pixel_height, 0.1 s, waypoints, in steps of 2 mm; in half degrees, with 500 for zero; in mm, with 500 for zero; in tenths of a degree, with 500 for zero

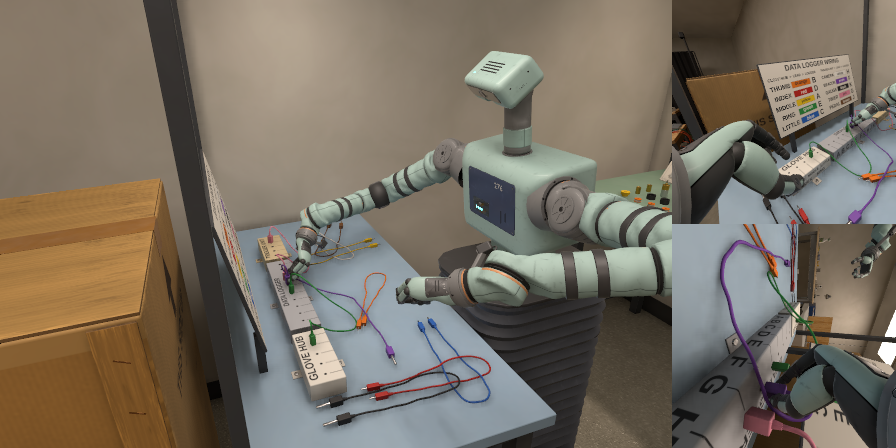R -166 645 1106, -64 72 -28, 30 -10 -95, 2, tips 9 29 104, 13 49 105, 6 38 52. L 119 477 715, -20 77 60, 98 21 5, 14, tips 13 -20 104, 13 -58 105, 5 -36 62. Base. Camera 1535, -2 40 92, 100 5 0

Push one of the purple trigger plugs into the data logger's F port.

R288280441502500499498t508534482i508466479m500500500 L409299529500500500501t500500500i500500500m500500501 B500499500
